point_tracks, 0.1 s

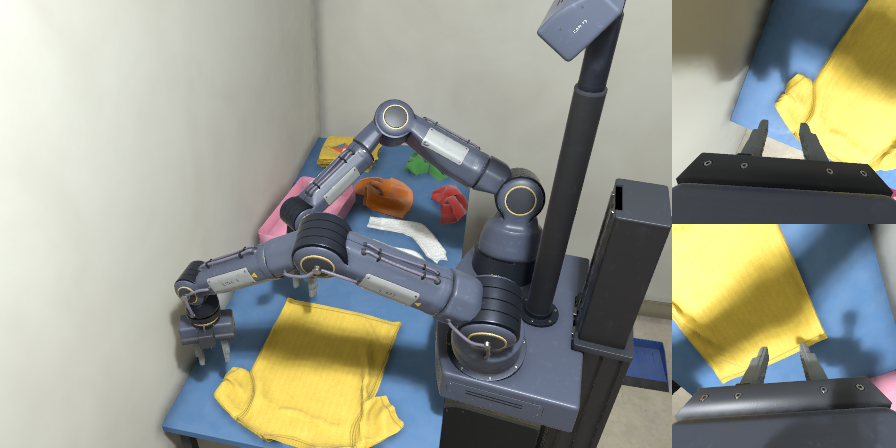R -78 158 1490, 3 80 60, -76 -37 53, 44. L -270 295 1320, 4 80 60, 99 -11 9, 44. Base. Camera 1159, -3 -80 -60
0: (300.7, 248.9, 1.418)
1: (313.3, 291.4, 1.473)
2: (294.6, 280.5, 1.507)
10: (204.4, 317.9, 1.248)
11: (228.1, 353.9, 1.323)
12: (199.0, 357.7, 1.318)
base: (0.000, 0.000, 0.000)

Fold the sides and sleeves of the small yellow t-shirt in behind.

0: (293.7, 246.6, 1.450)
1: (307.4, 287.3, 1.508)
2: (287.0, 278.6, 1.537)
10: (204.0, 322.9, 1.259)
11: (226.9, 359.9, 1.331)
12: (198.4, 360.2, 1.332)
